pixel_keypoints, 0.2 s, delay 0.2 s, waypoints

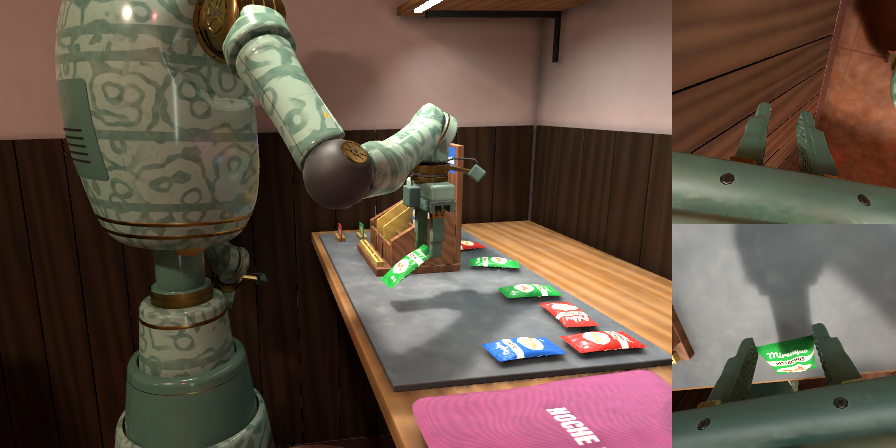R 169 40 975, 2 97 24, 24 22 -94, 53. L -303 227 1434, -23 66 71, -4 73 -68, 26. Base. Camera 1179, -2 -98 -22

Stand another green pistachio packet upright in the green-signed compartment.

R554402594558476603569493617 L391586500386635500389614500 B500500501
